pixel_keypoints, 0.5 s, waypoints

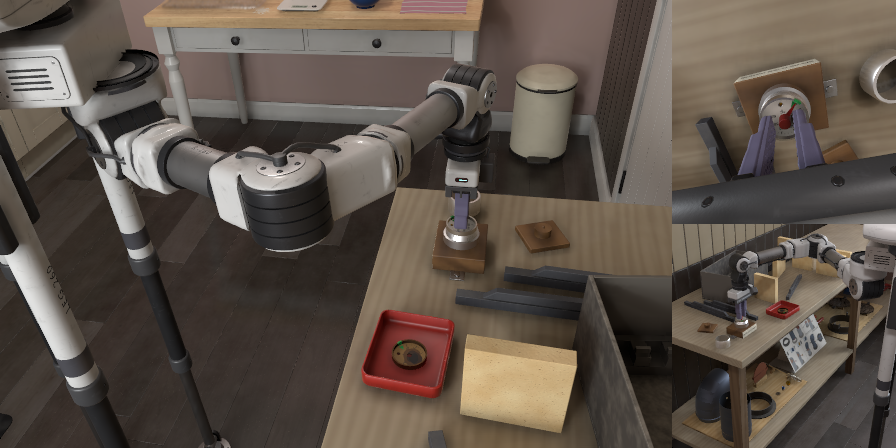R 206 -13 1020, 8 80 60, 24 -60 77, 20. Base. Camera 1489, -7 -80 -59

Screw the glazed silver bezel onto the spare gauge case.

R628376496623494481627452511 B500500500
